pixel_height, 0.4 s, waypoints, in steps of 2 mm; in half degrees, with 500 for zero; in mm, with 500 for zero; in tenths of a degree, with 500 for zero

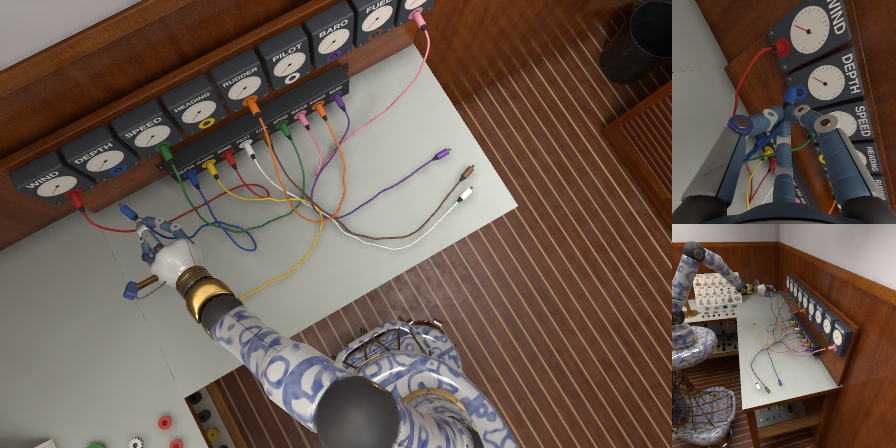R -353 924 163, -68 32 66, 49 -48 73, 1, tips 0 -9 148, 7 3 147, -8 4 149. Base. Camera 2018, 0 98 18, 100 0 0

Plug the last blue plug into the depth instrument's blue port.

R135205540495533496499t500511495i490495495m511494493 B500500500
